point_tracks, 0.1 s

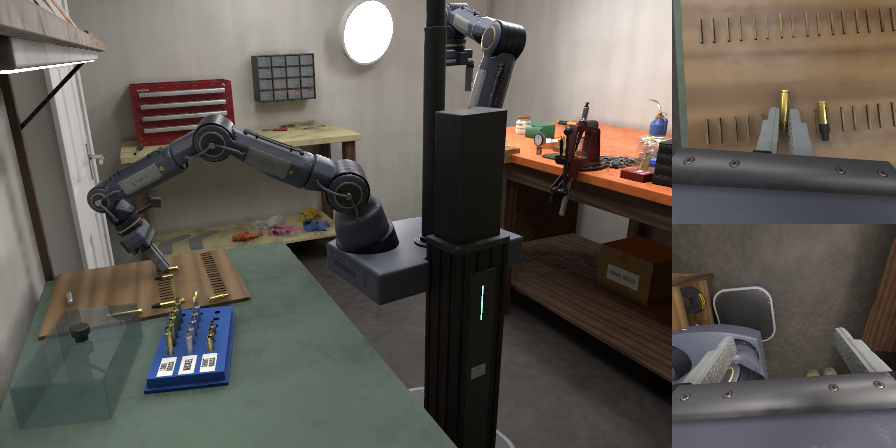R 382 -438 1720, 4 95 31, 87 -18 45, 110. L -447 106 1376, 52 78 36, 19 30 -93, 10. Base. Camera 547, -4 -95 -31
0: (454.0, 48.9, 1.682)
1: (437.0, 89.3, 1.691)
2: (468.1, 86.5, 1.749)
10: (132.2, 228.0, 1.333)
11: (161.9, 266.0, 1.362)
12: (163.2, 261.7, 1.389)
base: (0.000, 0.000, 0.000)

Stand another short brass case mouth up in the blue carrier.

0: (454.1, 48.9, 1.682)
1: (437.1, 89.3, 1.691)
2: (468.2, 86.5, 1.749)
10: (134.7, 222.1, 1.314)
11: (162.7, 261.2, 1.350)
12: (163.1, 258.4, 1.369)
